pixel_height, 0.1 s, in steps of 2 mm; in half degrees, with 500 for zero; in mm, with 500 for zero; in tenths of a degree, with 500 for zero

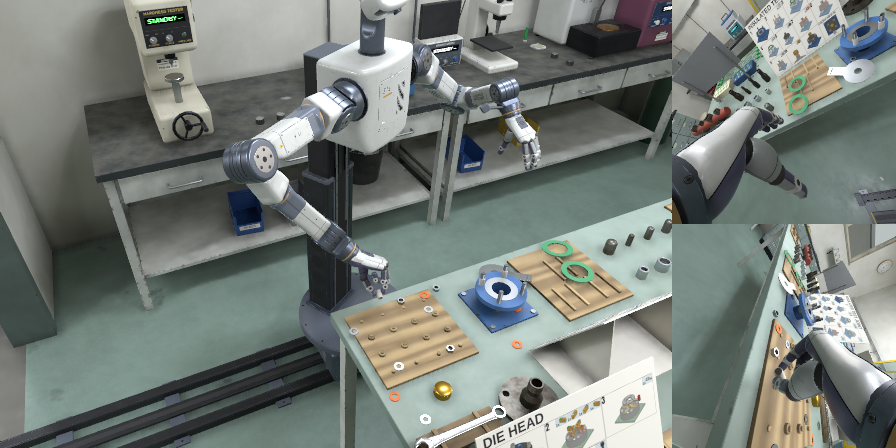R 112 1049 1048, 20 90 -38, 97 -13 21, 4, tips 16 33 124, 16 59 125, 6 44 67, -10 41 59, -21 41 54. L 576 889 1488, 0 100 0, -56 0 83, 96, tips 15 12 123, 21 -106 124, 4 -106 125, -13 -107 122, -28 -104 102. Base. Camera 1906, 0 61 79, 100 1 0

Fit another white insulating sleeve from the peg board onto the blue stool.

R394288433517510497496t500508498i501493498m500500498r500501499l500500500 L514158509 B500500500
